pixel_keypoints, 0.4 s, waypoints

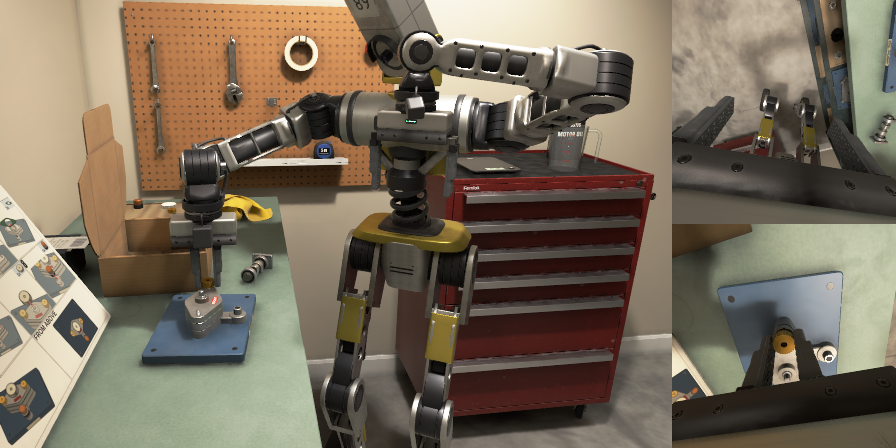R -234 101 961, -1 95 31, 99 -4 15, 23. L 124 -64 866, -1 95 31, -93 -13 35, 110. Base. Camera 472, 1 -95 -31

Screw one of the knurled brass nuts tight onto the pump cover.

R368489500366578515378586485 L578330500 B500500500
